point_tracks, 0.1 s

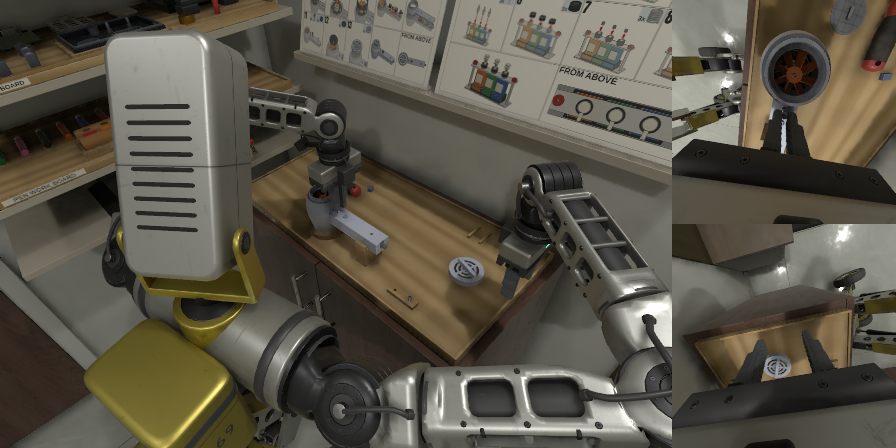R 316 100 676, 9 74 67, -74 49 -45, 50. L 7 -47 883, 9 74 67, 74 -50 45, 8. Base. Camera 683, -9 -74 -67
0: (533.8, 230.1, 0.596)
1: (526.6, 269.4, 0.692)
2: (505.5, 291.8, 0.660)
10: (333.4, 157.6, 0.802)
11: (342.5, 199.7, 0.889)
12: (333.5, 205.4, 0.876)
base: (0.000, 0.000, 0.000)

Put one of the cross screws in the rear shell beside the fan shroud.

0: (533.8, 230.0, 0.596)
1: (526.5, 269.4, 0.692)
2: (505.4, 291.7, 0.660)
10: (333.4, 158.4, 0.804)
11: (342.1, 200.6, 0.890)
12: (334.0, 205.7, 0.878)
